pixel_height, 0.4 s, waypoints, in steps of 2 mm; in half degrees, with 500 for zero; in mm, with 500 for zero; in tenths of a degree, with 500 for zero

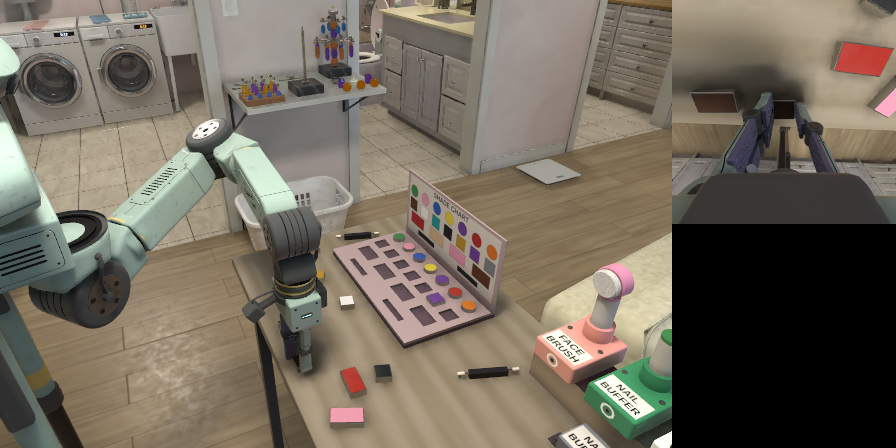R -78 626 604, -1 100 0, 43 0 -90, 27. Base. Camera 1492, -2 52 85, 100 3 0

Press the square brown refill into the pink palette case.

R302336448500500500487
